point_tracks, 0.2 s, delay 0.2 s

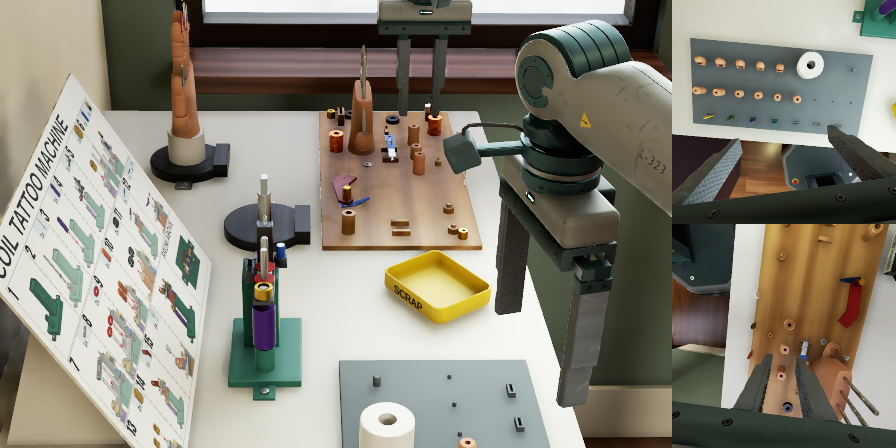R 122 -173 1643, -1 87 50, -100 0 -3, 35. L 180 106 994, -1 86 50, -26 -49 83, 128. Base. Camera 767, 1 -86 -50
0: (422.2, 27.0, 1.583)
1: (436.5, 104.9, 1.644)
2: (399.2, 104.9, 1.643)
10: (552.5, 225.7, 0.933)
11: (505.9, 297.1, 1.055)
12: (574.1, 393.8, 0.932)
base: (0.000, 0.000, 0.000)

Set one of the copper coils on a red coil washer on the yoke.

0: (438.8, 23.9, 1.663)
1: (451.9, 98.3, 1.724)
2: (416.4, 98.2, 1.723)
10: (552.7, 225.9, 0.933)
11: (506.0, 297.2, 1.055)
12: (574.2, 394.0, 0.932)
